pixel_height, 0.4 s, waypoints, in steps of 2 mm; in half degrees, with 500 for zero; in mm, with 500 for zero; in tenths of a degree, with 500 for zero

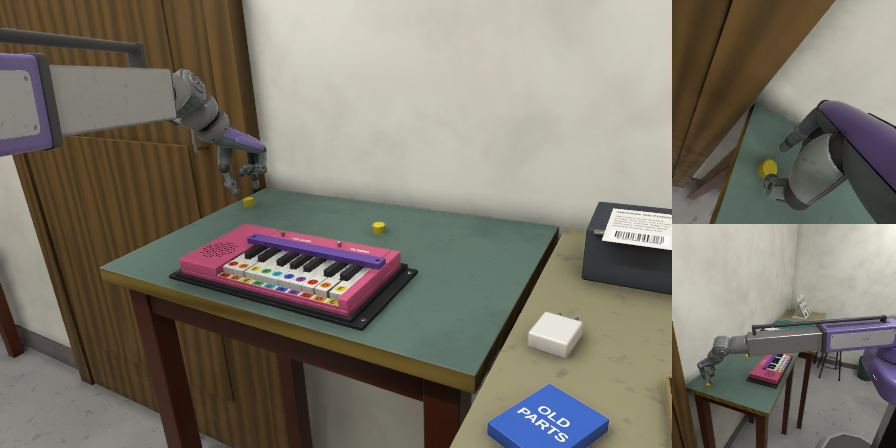R -206 312 1027, 0 100 0, 73 0 68, 15, tips 15 24 122, 15 71 123, 6 36 86, -9 31 78, -18 32 70. Base. Camera 1214, -3 37 93, 100 7 0

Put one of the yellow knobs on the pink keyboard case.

R248197439500499501501t500500500i500500500m500500500r500500499l500501500 B500500500
